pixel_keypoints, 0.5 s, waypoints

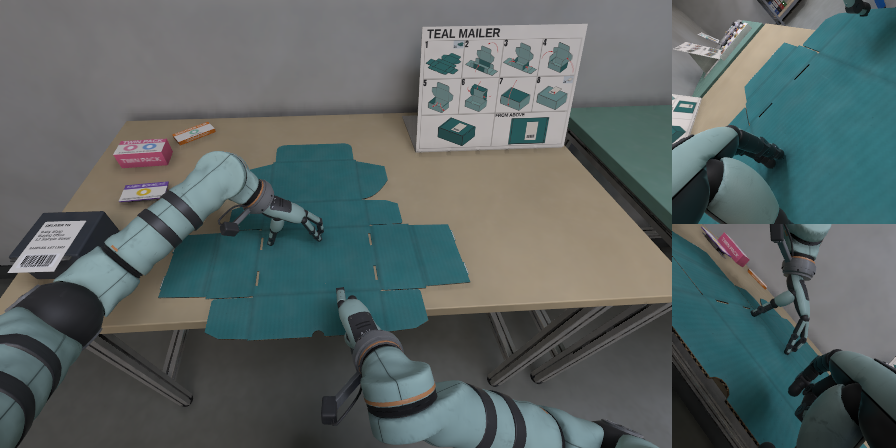R 18 166 530, -9 37 92, -25 -91 34, 31, tips 13 9 91, 13 69 92, 5 36 62. L -86 31 657, 2 65 76, -99 12 -8, 81, tips 13 11 103, 18 -89 104, 4 -89 104. Base. Head 0 42. Camera 526, 0 -66 -75

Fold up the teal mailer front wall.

R520637543513672533506623535t499499500i500500500m500500500 L452464514434529509482521512t500499500i500500500m499499502
